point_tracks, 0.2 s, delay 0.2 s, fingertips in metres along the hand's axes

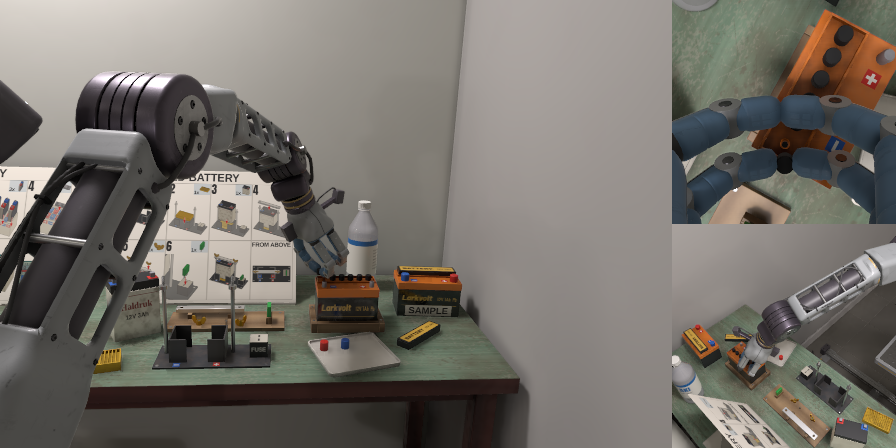R -14 87 1038, 34 81 48, 58 23 -78, 0, tips 18 -8 130, 18 5 130, -18 12 131, -18 -12 131. Camera 454, 4 -97 -25
0: (305.9, 217.8, 0.980)
1: (325.1, 265.8, 1.046)
2: (330.8, 268.8, 1.030)
3 thumb: (0.018, -0.008, 0.130)
4 index: (0.018, 0.005, 0.130)
5 middle: (-0.018, 0.012, 0.131)
6 ring: (-0.018, -0.012, 0.131)

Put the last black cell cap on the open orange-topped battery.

0: (310.2, 220.2, 0.987)
1: (329.2, 267.8, 1.053)
2: (335.0, 270.9, 1.037)
3 thumb: (0.018, -0.006, 0.130)
4 index: (0.018, 0.003, 0.128)
5 middle: (-0.018, 0.009, 0.128)
6 ring: (-0.018, -0.009, 0.129)
